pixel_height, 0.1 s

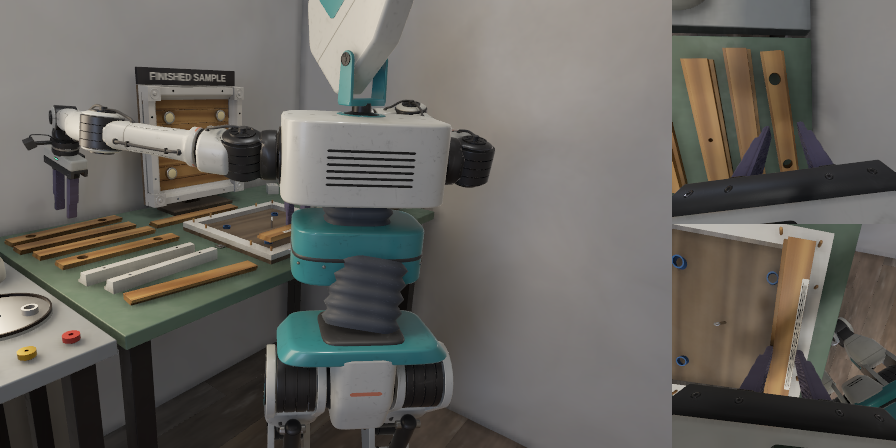R -86 408 1284, 0 100 0, 79 0 -61, 41. L -726 406 1285, -17 98 11, -82 -20 54, 49. Base. Camera 476, 2 30 95, 100 -6 0

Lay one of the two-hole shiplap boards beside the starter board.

R296222065500500500491 L065215052500499501500 B500500500
